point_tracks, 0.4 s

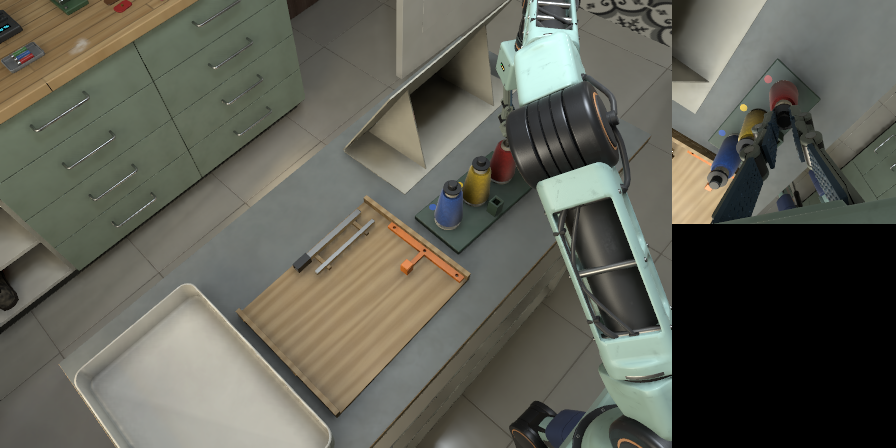R 343 -193 1023, 9 53 84, 98 -18 0, 17. Base. Camera 968, -9 -53 -84
0: (525.6, 75.4, 0.922)
1: (503.2, 124.5, 1.023)
2: (522.0, 121.1, 1.023)
base: (0.000, 0.000, 0.000)

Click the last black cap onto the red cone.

0: (523.7, 81.9, 0.934)
1: (506.0, 129.0, 1.036)
2: (516.1, 127.3, 1.036)
